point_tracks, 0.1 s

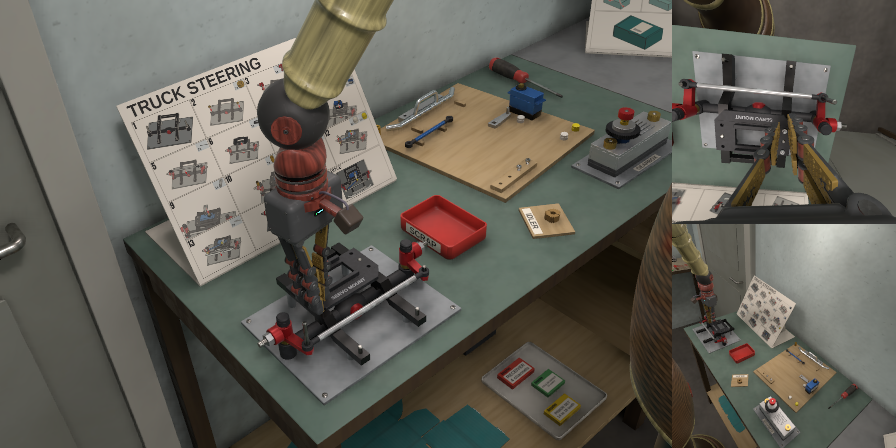R -28 93 972, 7 79 61, -68 48 -55, 13. Base. Camera 1621, -7 -79 -61
0: (305.9, 221.8, 0.899)
1: (322.6, 284.3, 0.981)
2: (305.9, 297.2, 0.963)
base: (0.000, 0.000, 0.000)

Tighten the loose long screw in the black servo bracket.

0: (306.4, 221.5, 0.899)
1: (321.0, 284.4, 0.981)
2: (309.2, 296.6, 0.964)
